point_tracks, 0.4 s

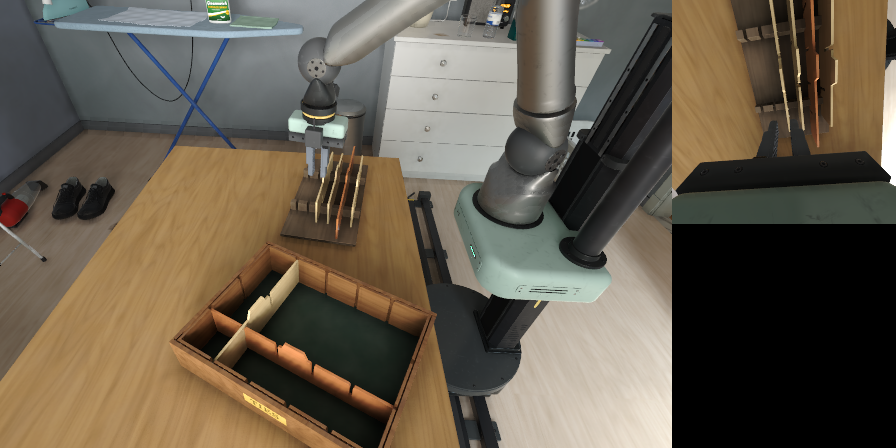R -40 -118 759, -5 74 67, 98 18 -12, 16. Camera 547, 5 -74 -67
0: (317.7, 116.6, 0.680)
1: (308.5, 167.4, 0.762)
2: (324.7, 170.1, 0.757)

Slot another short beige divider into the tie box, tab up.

0: (325.1, 106.5, 0.727)
1: (316.0, 155.7, 0.808)
2: (331.5, 157.6, 0.805)
